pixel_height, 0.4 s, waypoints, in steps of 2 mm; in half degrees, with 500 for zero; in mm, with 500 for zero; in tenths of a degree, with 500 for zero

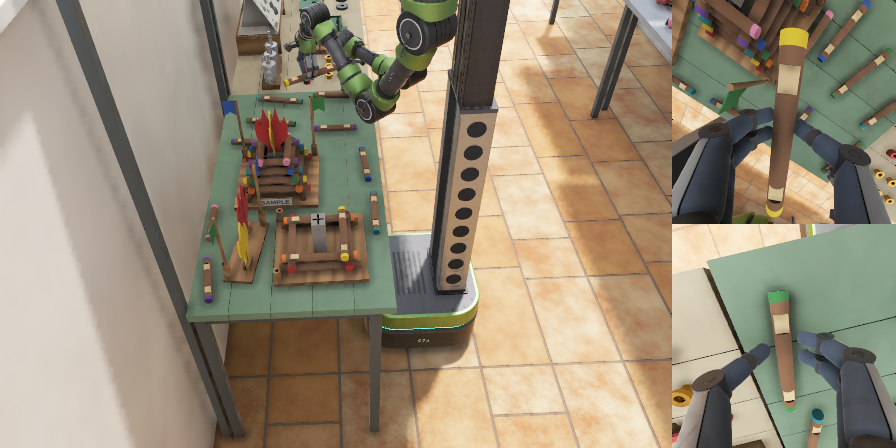R -8 1330 2153, -1 100 -10, -10 -10 -99, 30, tips 0 -24 145, 12 23 146, -12 23 147. L -145 1074 1825, -4 99 -13, -50 9 86, 18, tips 0 18 144, 12 -18 146, -12 -18 146. Base. Camera 2203, -3 71 71, 100 4 0

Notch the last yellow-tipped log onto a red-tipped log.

R346086437t500500500i500500500m500500500 L301097569499465500486t500479491i500517494m500517493
